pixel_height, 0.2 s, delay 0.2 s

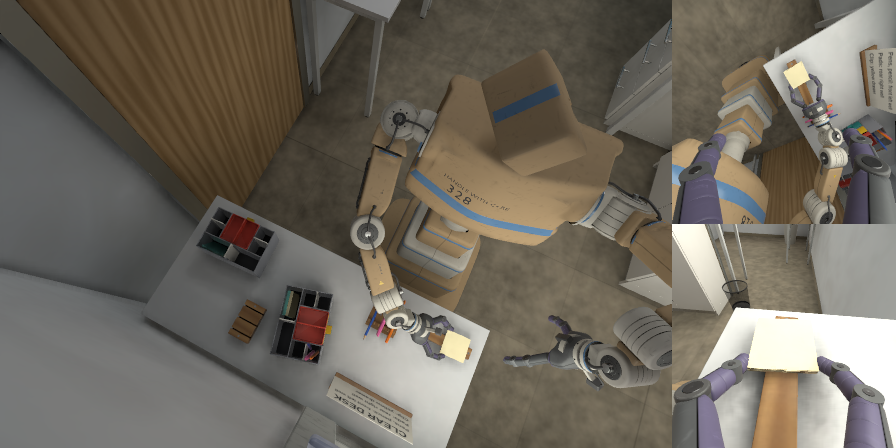R 344 1289 23, 75 58 -33, -40 0 -92, 70, tips 0 -44 146, 0 42 146. L 447 932 22, -20 96 21, -79 -3 -61, 126, tips 0 75 146, 0 -74 147. Base. Camera 1316, 0 95 30, 100 0 0

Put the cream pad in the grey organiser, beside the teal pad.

R442338068494498506485t500525496i500464491 L531339383500500500500 B500500500
